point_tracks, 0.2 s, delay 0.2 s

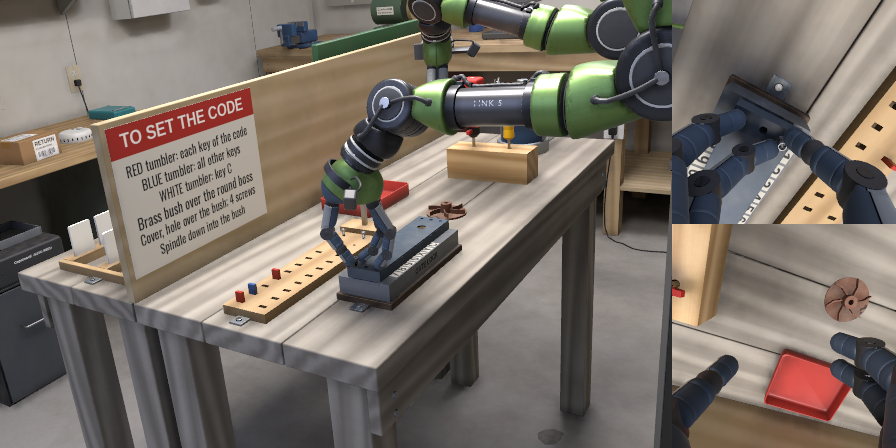R 216 -241 1468, 10 93 34, -18 36 -92, 72, tips 0 -45 145, 12 44 147, -12 44 147. L 28 49 1071, 4 94 34, -99 -2 16, 15, tips 0 8 146, 12 -38 146, -12 -11 146. Base. Camera 490, -10 -93 -34
0: (436.2, 47.5, 1.427)
1: (440.0, 102.1, 1.510)
2: (438.1, 111.2, 1.426)
3: (0.000, -0.045, 0.145)
4: (0.012, 0.044, 0.147)
5: (-0.012, 0.044, 0.147)
10: (351.3, 178.8, 1.030)
11: (342.0, 254.8, 1.074)
12: (365.2, 255.4, 1.068)
13: (0.000, 0.008, 0.146)
14: (0.012, -0.038, 0.146)
15: (-0.012, -0.011, 0.146)
base: (0.000, 0.000, 0.000)

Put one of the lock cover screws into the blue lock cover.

0: (436.2, 47.5, 1.427)
1: (440.0, 102.1, 1.511)
2: (438.1, 111.2, 1.426)
3: (0.000, -0.046, 0.145)
5: (-0.012, 0.045, 0.146)
10: (351.4, 179.2, 1.030)
11: (341.9, 255.1, 1.074)
12: (365.3, 255.7, 1.068)
13: (0.000, 0.010, 0.145)
14: (0.012, -0.038, 0.147)
15: (-0.012, -0.008, 0.144)
